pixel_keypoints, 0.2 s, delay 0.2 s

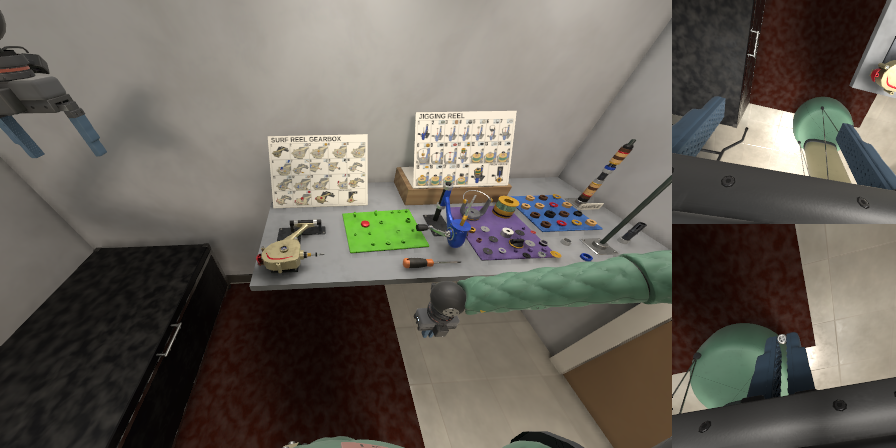R 294 351 741, 0 75 66, 100 -4 4, 8. L -535 -147 456, 0 75 66, 100 -5 5, 110. Base. Head -4 41. Camera 1422, 0 -75 -66

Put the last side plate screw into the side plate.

R594632492582660493587659493 L174282498 B500500500
